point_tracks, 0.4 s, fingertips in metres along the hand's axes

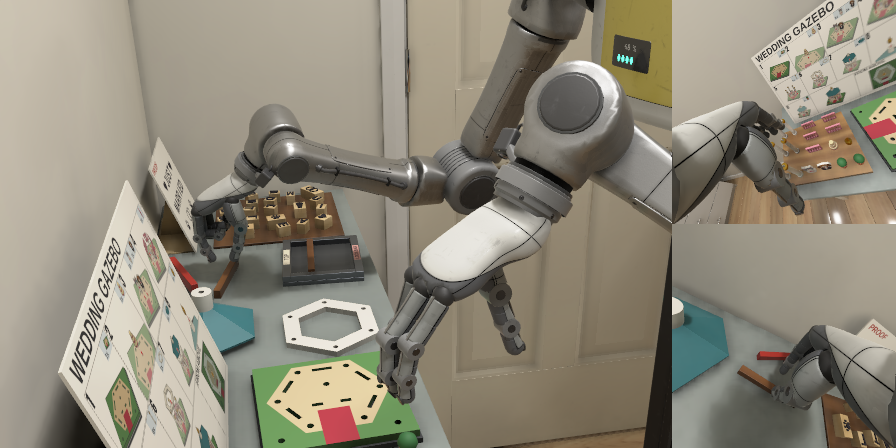R -192 51 1285, 6 92 40, -99 0 14, 11, tips 15 32 134, 17 70 136, 7 47 80, -11 43 71. L 104 117 675, 5 92 40, 91 -21 36, 104, tips 9 10 133, 25 -112 135, 6 -113 135, -11 -113 131. Base. Camera 596, -5 -92 -39
0: (212.9, 186.5, 1.238)
1: (230.3, 252.9, 1.283)
2: (212.7, 252.8, 1.288)
3 thumb: (0.015, 0.032, 0.134)
4 index: (0.017, 0.070, 0.136)
5 middle: (0.007, 0.047, 0.080)
6 ring: (-0.011, 0.043, 0.071)
10: (453.1, 231.3, 0.628)
11: (509.3, 336.3, 0.697)
12: (390.3, 373.8, 0.653)
13 thumb: (0.009, 0.010, 0.133)
14 index: (0.025, -0.112, 0.135)
15 middle: (0.006, -0.113, 0.135)
16 ring: (-0.011, -0.113, 0.131)
base: (0.000, 0.000, 0.000)

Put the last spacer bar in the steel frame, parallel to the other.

0: (213.4, 188.8, 1.240)
1: (230.3, 255.0, 1.285)
2: (213.0, 254.9, 1.289)
3 thumb: (0.016, 0.031, 0.134)
4 index: (0.016, 0.070, 0.136)
10: (452.9, 231.6, 0.627)
11: (509.1, 336.7, 0.697)
12: (390.0, 374.1, 0.653)
